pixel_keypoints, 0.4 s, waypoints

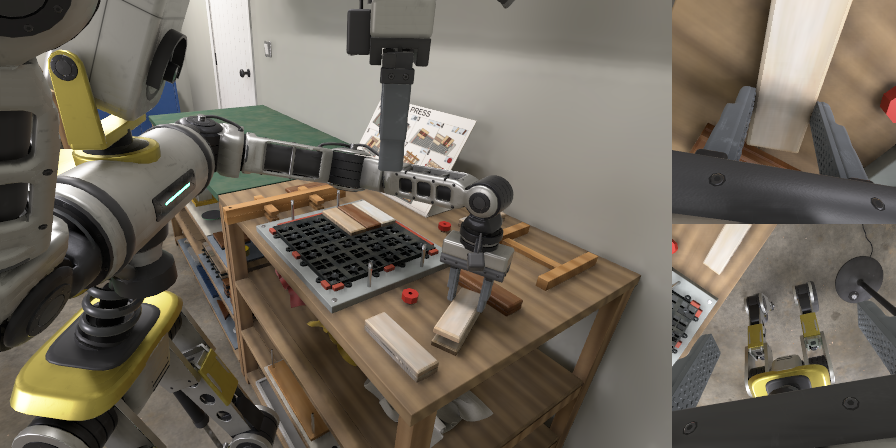R 54 -86 395, -2 89 46, -10 46 -88, 110. L 246 140 741, -2 89 47, -82 -28 50, 45. Base. Camera 1364, 2 -89 -46

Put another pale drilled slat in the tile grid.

R563166500 L630459523606536520633552523 B500500500
